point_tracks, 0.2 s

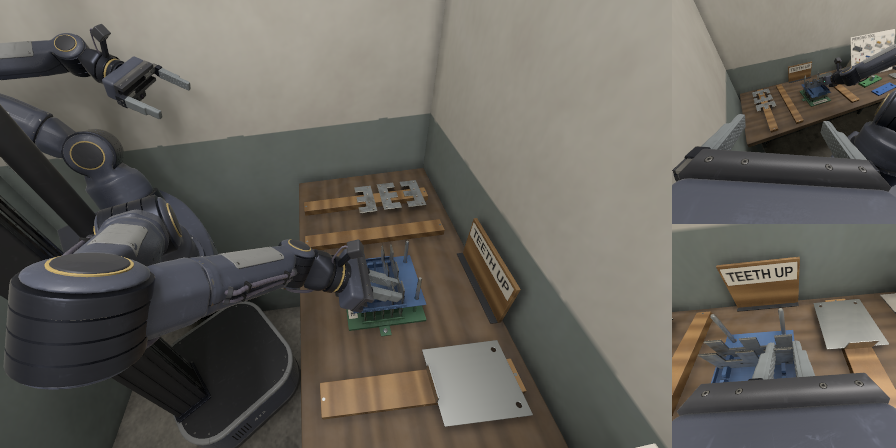R 117 135 633, 87 29 39, 9 70 -71, 24. L -388 -296 724, 91 39 10, -27 78 -56, 110. Base. Camera 1508, -8 -71 -70
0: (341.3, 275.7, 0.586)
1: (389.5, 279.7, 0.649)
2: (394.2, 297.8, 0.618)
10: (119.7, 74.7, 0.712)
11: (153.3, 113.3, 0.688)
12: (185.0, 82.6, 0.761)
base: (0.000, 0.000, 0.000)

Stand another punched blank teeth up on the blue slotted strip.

0: (341.0, 275.7, 0.586)
1: (388.6, 277.4, 0.653)
2: (394.6, 300.1, 0.614)
10: (119.6, 74.8, 0.712)
11: (153.3, 113.3, 0.688)
12: (185.0, 82.6, 0.760)
